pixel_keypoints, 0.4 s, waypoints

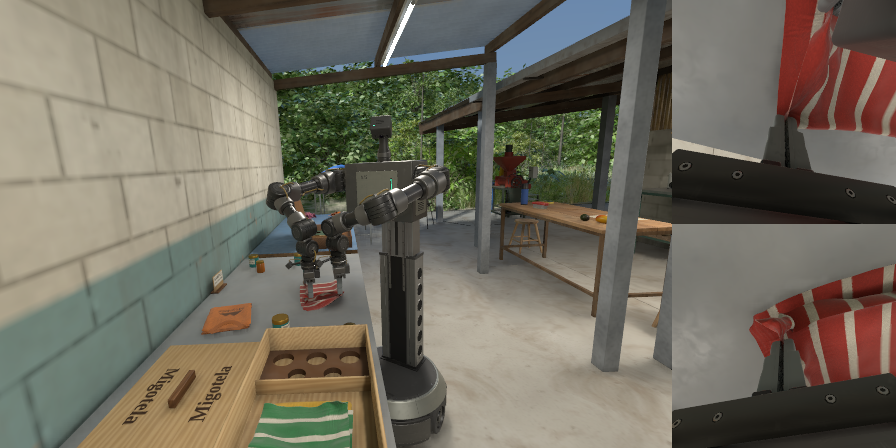R -107 301 1353, 6 98 20, -8 -20 98, 3. L 16 282 1343, 5 98 19, -7 -19 98, 2. Base. Camera 602, -5 -98 -19

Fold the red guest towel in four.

R472561501474601506474600497 L501554501503592505503597496 B500500500
